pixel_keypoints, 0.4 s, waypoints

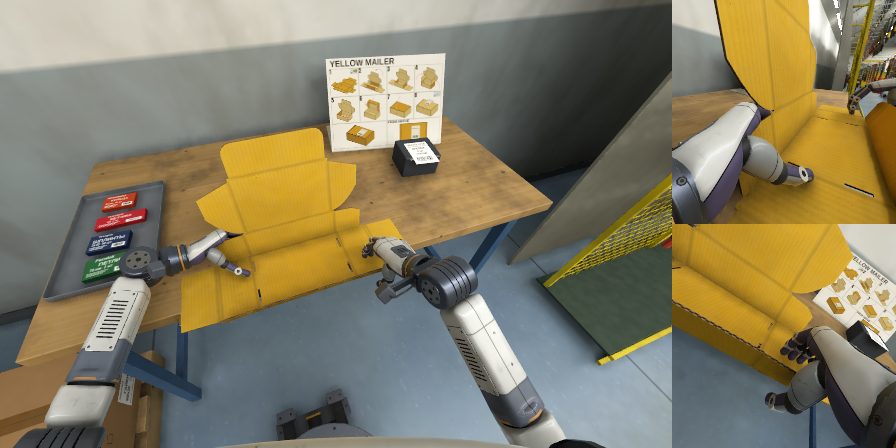R 91 106 651, -22 49 84, -34 -85 40, 61, tips 15 9 124, 21 85 125, 4 85 125, -13 86 121, -28 88 109. L -210 76 670, 80 40 44, -35 91 -21, 79, tips 29 -3 126, 20 -99 125, 4 -97 125, -12 -92 122, -28 -92 108. Base. Head -2 49. Camera 580, 0 -66 -75

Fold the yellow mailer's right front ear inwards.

R550496532539556526525509529t499500500i500501500m500500500r500500500 L368523500408580507425520503t486508499i501503501m500500500r500500500l500500500 B500500500
